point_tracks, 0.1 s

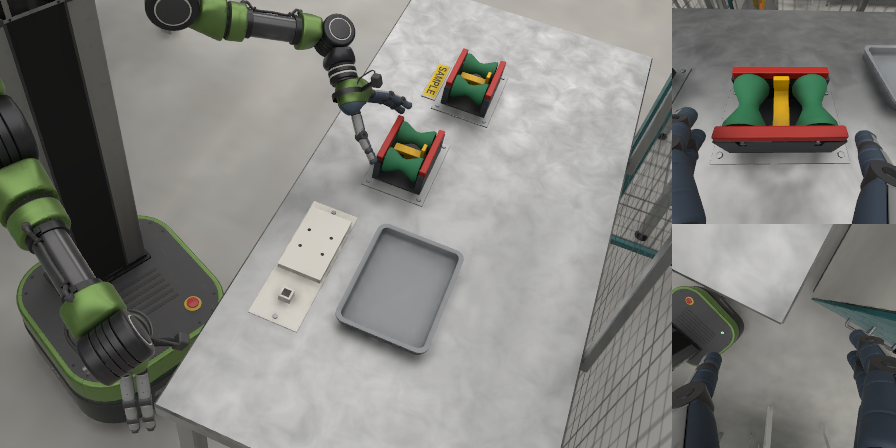R -306 246 1152, -6 64 77, 17 77 -62, 126, tips 0 -75 146, 12 74 147, -12 74 147. L 113 -194 1568, 67 67 32, -45 71 -54, 126, tips 0 82 142, 12 -89 138, -12 -85 140. Base. Camera 1173, 9 -62 -78
0: (128.5, 339.9, 1.060)
1: (140.7, 338.8, 1.197)
2: (141.0, 422.3, 1.107)
3: (0.000, -0.075, 0.146)
4: (0.012, 0.074, 0.147)
5: (-0.012, 0.074, 0.147)
10: (350.6, 91.9, 1.530)
11: (373.2, 155.1, 1.529)
12: (401.5, 111.3, 1.608)
13: (0.000, 0.082, 0.142)
14: (0.012, -0.089, 0.138)
15: (-0.012, -0.085, 0.140)
base: (0.000, 0.000, 0.000)

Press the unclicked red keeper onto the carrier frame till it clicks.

10: (352.5, 88.0, 1.520)
11: (375.7, 151.5, 1.522)
12: (403.6, 106.7, 1.599)
13: (0.000, 0.086, 0.139)
14: (0.012, -0.086, 0.140)
